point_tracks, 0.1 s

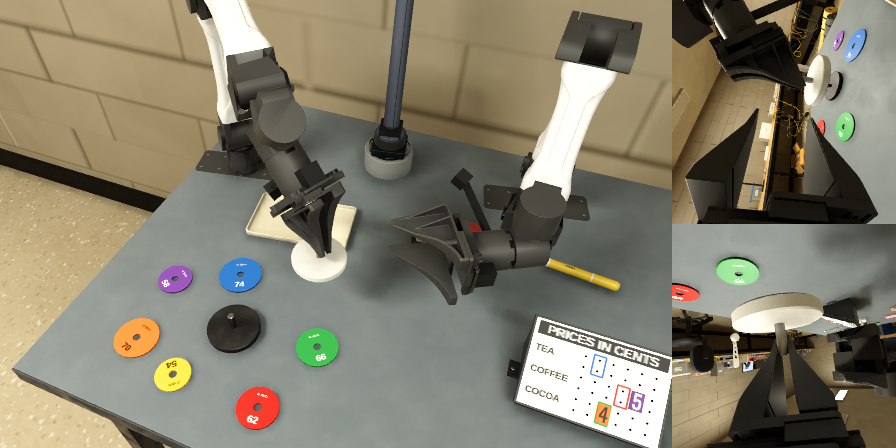R -20 36 757, 50 86 7, 75 -47 46, 9. L 90 17 740, -99 10 -6, 2 67 74, 54. Camera 711, -1 -69 -72
0: (279.8, 176.5, 0.749)
1: (313.6, 252.5, 0.750)
2: (328.8, 242.6, 0.764)
10: (479.4, 226.6, 0.747)
11: (396.0, 251.0, 0.768)
12: (399.6, 217.4, 0.712)

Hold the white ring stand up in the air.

0: (275.6, 168.9, 0.716)
1: (318.7, 244.2, 0.716)
2: (328.8, 236.8, 0.726)
10: (477.9, 227.4, 0.747)
11: (394.3, 250.9, 0.768)
12: (398.3, 217.8, 0.712)
